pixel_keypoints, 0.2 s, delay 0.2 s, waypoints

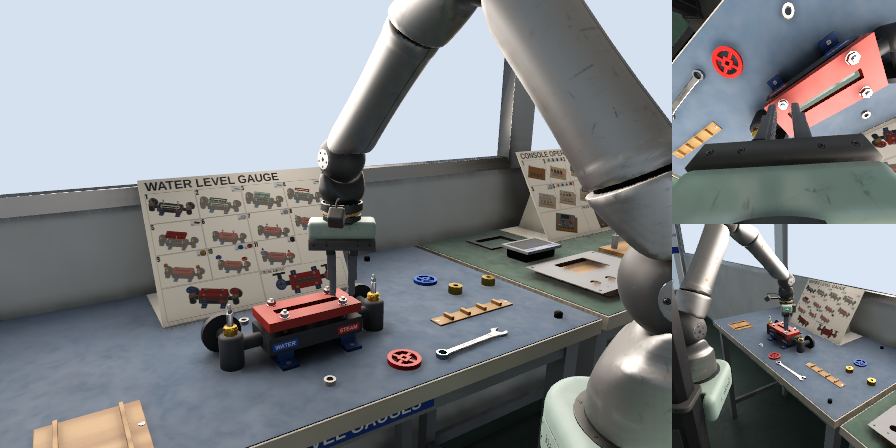R 11 110 834, 1 97 24, -100 0 2, 21. Camera 1262, 0 -97 -24

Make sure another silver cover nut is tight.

R493479540505579529481574548
